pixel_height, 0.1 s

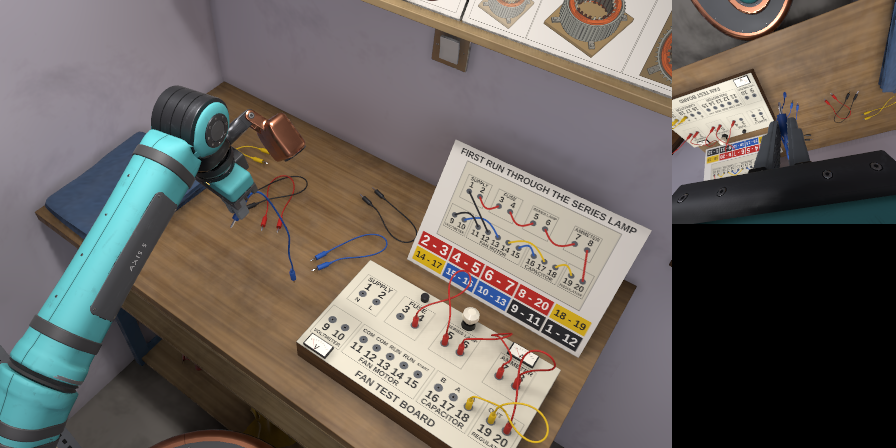R -169 767 711, 15 97 18, -75 -1 66, 10. Camera 1153, 0 75 66, 100 1 0

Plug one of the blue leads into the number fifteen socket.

R270217386504503494490
